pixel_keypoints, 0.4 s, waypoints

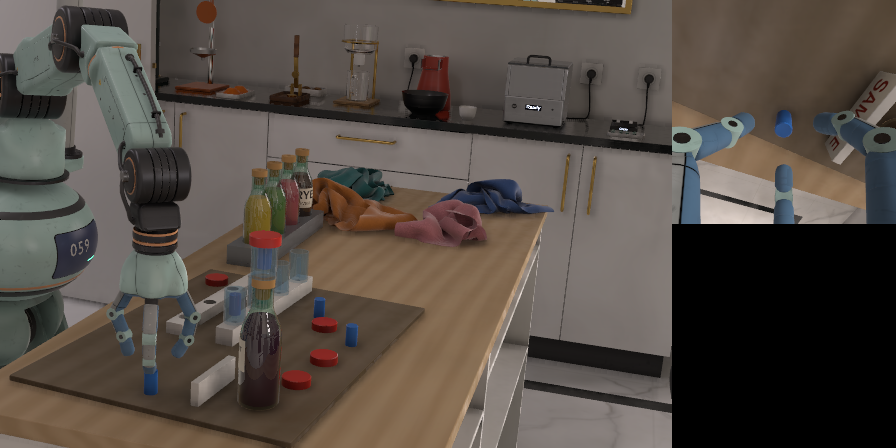R -254 177 1393, -7 96 26, 91 17 -38, 61, tips 0 -38 146, 33 19 146, -33 19 147. Base. Camera 604, 6 -97 -25

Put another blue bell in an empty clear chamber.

R319576501295690500337706503t500509500i493495500m508495500 B500500500
